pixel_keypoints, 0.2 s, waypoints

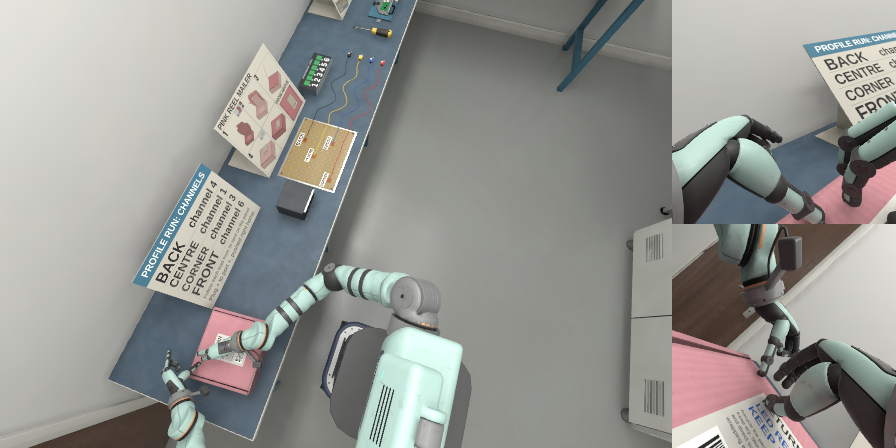R -401 418 1009, -59 41 69, -77 -4 -64, 18, tips 13 26 104, 18 56 106, 3 57 106. L -482 424 998, -2 -36 93, 84 50 21, 60, tips 14 10 103, 13 -87 104, 5 -37 63. Base. Camera 1175, 0 -34 -94

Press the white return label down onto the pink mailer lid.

R399691500392695503377700497t500495501m500500500 L330746504361706504334690502t499501500i500499499m500500501 B500500500
